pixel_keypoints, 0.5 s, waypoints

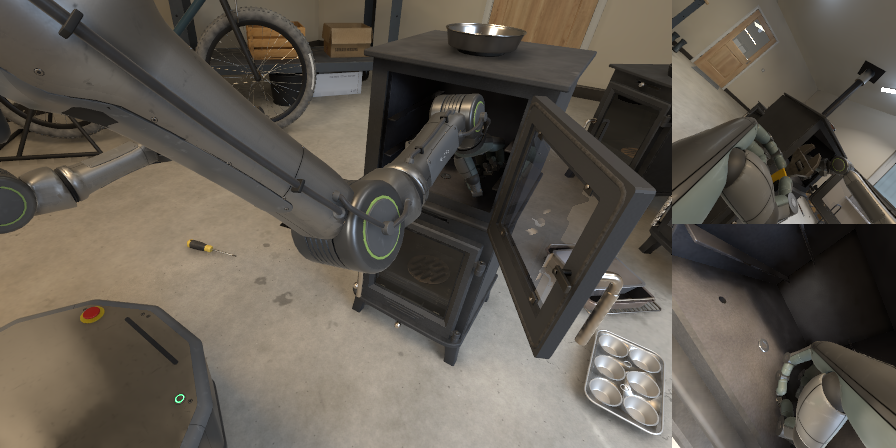R 316 -72 810, 37 81 46, 40 -58 71, 0, tips 15 43 129, 30 62 130, 7 52 82, -12 50 73, -25 48 66. L -159 -193 800, 81 37 -46, -58 60 -55, 4, tips 21 -39 129, 22 -68 130, 8 -53 74, -12 -52 66, -26 -50 60. Camera 921, 3 -81 -59

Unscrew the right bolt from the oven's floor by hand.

R630377500640455497641446503t503494499i496509500m500500500r500500499l500500500 L391348500424371502430365498t503477487i505523483m500501501r500500500l501501501
